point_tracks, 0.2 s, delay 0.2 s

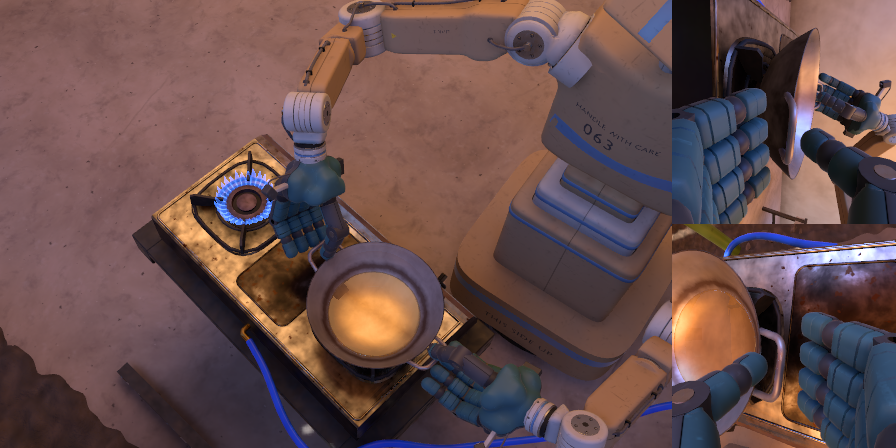R -38 36 1459, 5 89 46, -69 -30 66, 30, tips 0 -30 180, 43 26 184, 14 26 184, -14 26 184, -43 26 184. L 195 247 1340, -73 -37 57, -29 -59 -75, 30, tips 0 30 180, 43 -26 184, 14 -26 184, -14 -26 184, -43 -26 184. Camera 1982, -1 -50 -87
0: (311.6, 185.5, 1.404)
1: (324.2, 245.7, 1.442)
2: (306.8, 237.4, 1.475)
3: (0.000, -0.030, 0.180)
4: (0.043, 0.026, 0.184)
5: (0.014, 0.026, 0.184)
6: (-0.014, 0.026, 0.184)
7: (-0.043, 0.026, 0.184)
10: (501.4, 394.5, 1.272)
11: (441.1, 354.7, 1.321)
12: (446.2, 367.5, 1.359)
13: (0.000, 0.030, 0.180)
14: (0.043, -0.026, 0.184)
15: (0.014, -0.026, 0.184)
16: (-0.014, -0.026, 0.184)
17: (-0.043, -0.026, 0.184)

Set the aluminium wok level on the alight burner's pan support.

0: (325.4, 185.5, 1.406)
1: (324.4, 245.5, 1.449)
2: (312.0, 236.4, 1.474)
3: (0.000, -0.025, 0.180)
4: (0.043, 0.020, 0.184)
5: (0.014, 0.020, 0.184)
6: (-0.014, 0.020, 0.184)
7: (-0.043, 0.020, 0.184)
10: (489.4, 411.0, 1.274)
11: (439.6, 359.0, 1.323)
12: (440.5, 369.5, 1.356)
13: (0.000, 0.026, 0.180)
14: (0.043, -0.021, 0.184)
15: (0.014, -0.021, 0.184)
16: (-0.014, -0.021, 0.184)
17: (-0.043, -0.021, 0.184)
